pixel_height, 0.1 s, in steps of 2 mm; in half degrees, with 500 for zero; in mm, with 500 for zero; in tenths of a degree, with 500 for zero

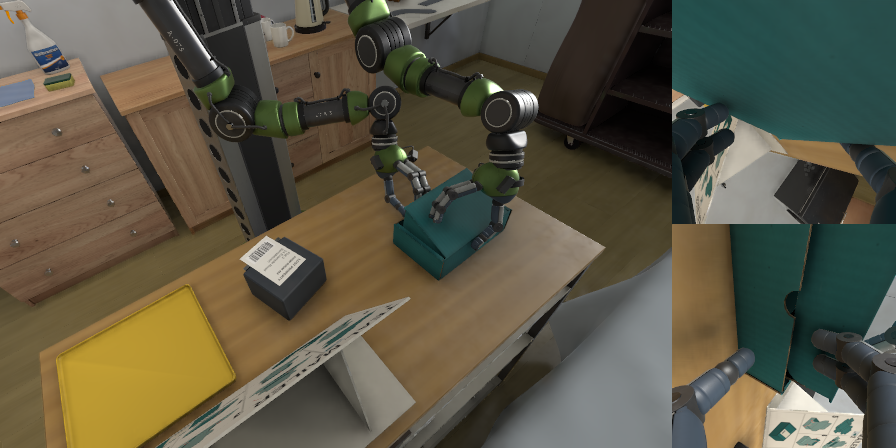R 128 541 571, 37 47 -80, 46 -84 -28, 48, tips 0 -33 145, 12 31 147, -12 32 146. L 203 523 472, -63 68 -39, 78 57 -27, 88, tips 0 54 146, 12 -53 146, -12 -49 147. Base. Camera 1430, -6 72 69, 100 8 0

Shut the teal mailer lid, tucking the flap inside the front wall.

R410205441503501499502t500501500i500504501 L455227451494504496480t500491500i500509500m500505500 B500500500
